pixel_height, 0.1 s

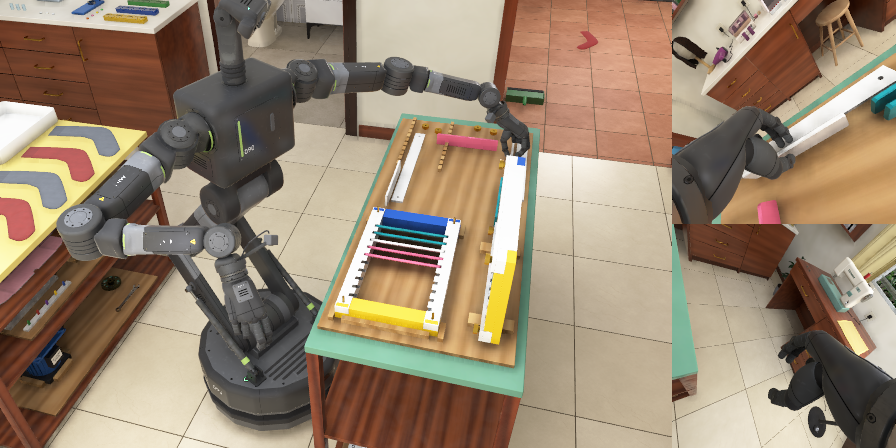R -202 1030 907, 0 100 0, 45 0 -89, 50, tips 15 14 124, 24 79 126, 6 80 126, -10 40 66, -21 39 59. L 555 1117 1742, 0 100 0, -96 0 27, 16, tips 15 -31 124, 24 -62 125, 6 -62 125, -10 -40 66, -22 -39 60. Base. Camera 1171, -2 63 78, 100 3 0

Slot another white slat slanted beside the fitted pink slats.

R256331141500500500499t500500500i500500500m500500500r500500500l500500500 L511154050500500500501t500500500i500499500m500500500r500500500l500500500 B500500500
